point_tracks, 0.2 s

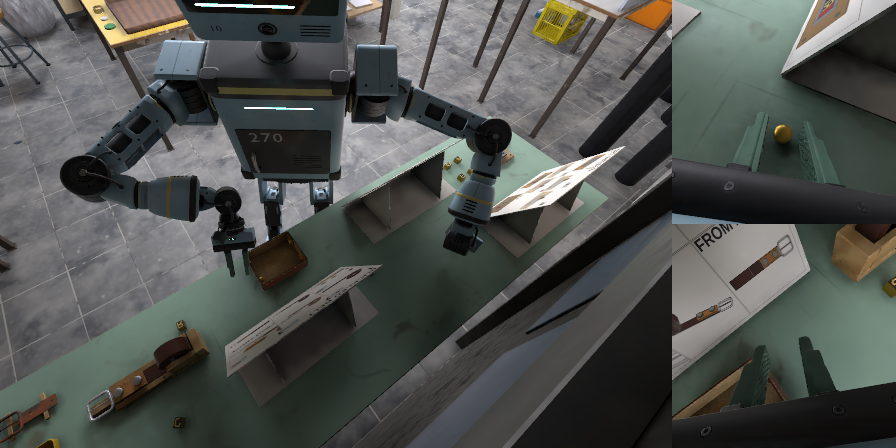R -276 135 946, 7 95 29, -99 11 -12, 31. L 471 31 1169, 50 -10 86, 73 58 -35, 32. Base. Camera 1795, 3 -55 -83
0: (232.0, 230.5, 0.910)
1: (247.9, 269.0, 0.949)
2: (229.8, 271.3, 0.943)
10: (462.2, 236.5, 1.066)
11: (474.3, 236.2, 1.160)
12: (461.5, 227.5, 1.179)
base: (0.000, 0.000, 0.000)

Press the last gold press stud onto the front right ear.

0: (232.0, 230.5, 0.911)
1: (247.9, 269.0, 0.949)
2: (229.8, 271.3, 0.943)
10: (461.6, 237.2, 1.070)
11: (473.8, 236.9, 1.164)
12: (461.0, 228.2, 1.183)
